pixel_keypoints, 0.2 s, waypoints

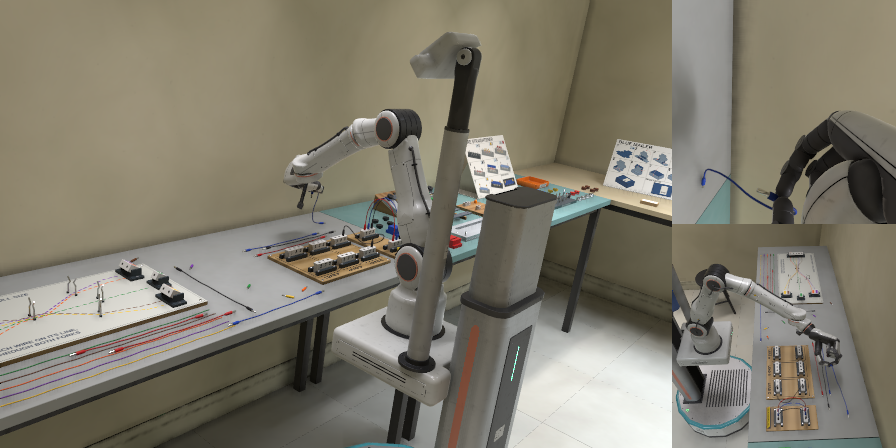R -78 -124 2307, 48 25 84, -80 -27 54, 0, tips 25 55 155, 29 76 157, 9 64 89, -15 61 79, -31 60 72. Base. Camera 785, 12 -94 -31

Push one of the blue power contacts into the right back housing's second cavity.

R474454495499469488495467490t501512494i500489493m500500500r501499501l501500500 B500499500
